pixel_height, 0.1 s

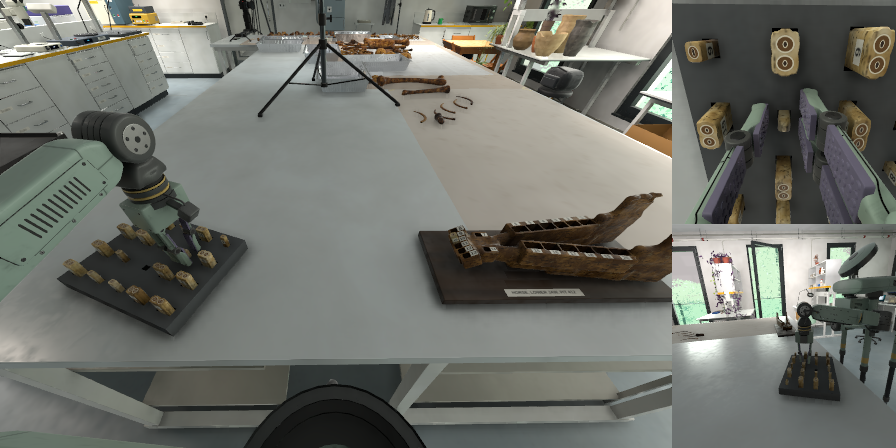R -317 398 346, 0 100 0, -35 0 -94, 26. Base. Head -1 43. Camera 451, 0 68 73, 100 0 0

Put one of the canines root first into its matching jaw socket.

R185249053500500500481
